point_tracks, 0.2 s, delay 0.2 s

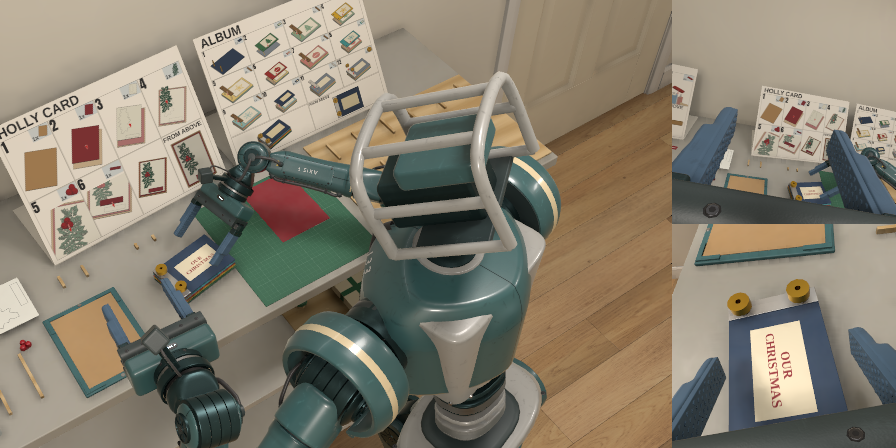R -273 42 1827, -55 83 9, -72 -53 45, 97. L -253 101 1186, -51 -60 61, 86 -39 34, 71. Base. Camera 2287, 1 -66 -75
0: (229.7, 193.7, 1.817)
1: (216.7, 260.2, 1.801)
2: (178.0, 228.7, 1.853)
10: (176.6, 366.2, 1.113)
11: (170.7, 286.7, 1.201)
12: (105.3, 316.3, 1.171)
base: (0.000, 0.000, 0.000)

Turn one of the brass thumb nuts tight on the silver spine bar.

0: (241.1, 190.5, 1.829)
1: (230.1, 258.1, 1.808)
2: (186.5, 223.7, 1.865)
10: (176.7, 366.2, 1.113)
11: (158.3, 292.3, 1.196)
12: (118.2, 310.5, 1.177)
